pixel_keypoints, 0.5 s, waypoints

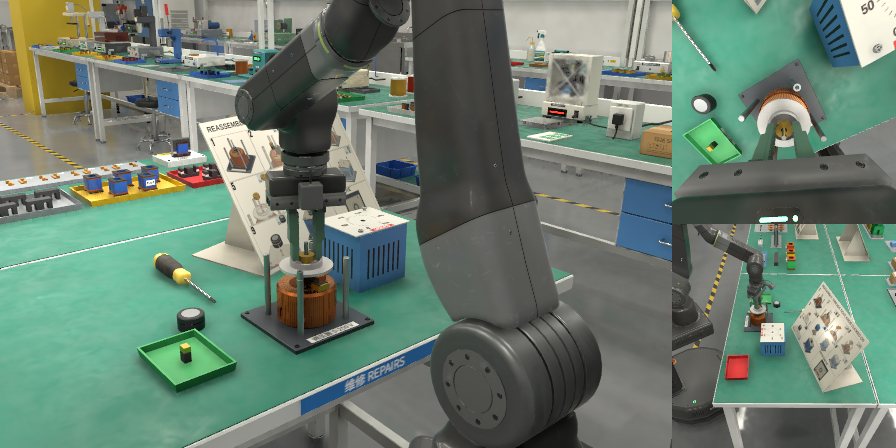R -45 39 968, -1 95 32, 97 -8 25, 24. Base. Camera 469, 1 -95 -32

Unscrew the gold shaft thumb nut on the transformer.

R469422500467540496471534504 B500500500
